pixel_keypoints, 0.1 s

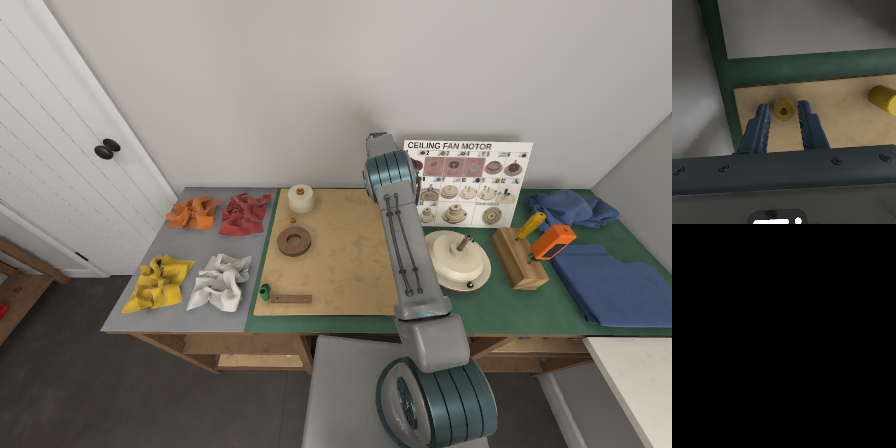R 171 -123 986, 14 64 76, -1 77 -64, 29. Base. Camera 717, 0 -64 -77

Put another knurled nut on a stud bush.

R541418503541448503542460503 B500500500
